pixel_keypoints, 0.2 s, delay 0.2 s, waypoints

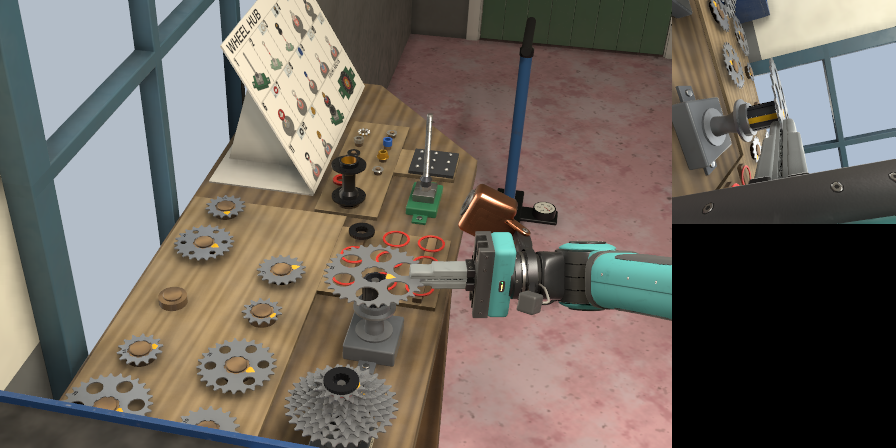R 110 68 1272, -100 0 0, 0 -82 -57, 1. Base. Camera 896, 0 -82 -57

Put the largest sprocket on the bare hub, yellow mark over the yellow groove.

R671586508582593506583579508 B501500500
